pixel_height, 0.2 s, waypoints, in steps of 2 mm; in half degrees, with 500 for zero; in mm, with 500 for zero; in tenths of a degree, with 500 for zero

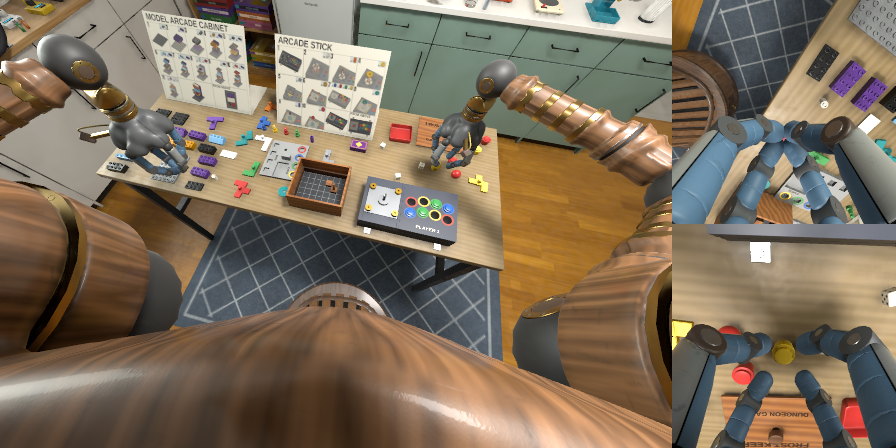R 391 636 541, -1 100 -1, -54 1 84, 41, tips 0 -31 179, 31 0 179, 0 30 178, -31 0 178. L -460 532 421, 0 100 0, -89 0 45, 5, tips 0 12 178, 13 0 177, 0 -12 178, -11 0 178. Base. Camera 1521, 1 91 41, 100 -1 0

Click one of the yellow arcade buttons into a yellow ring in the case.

R443154441501498500500t500500500i500500500m500500500r500500500 L177165494500500500495t500498499i498500500m500503499r503500498
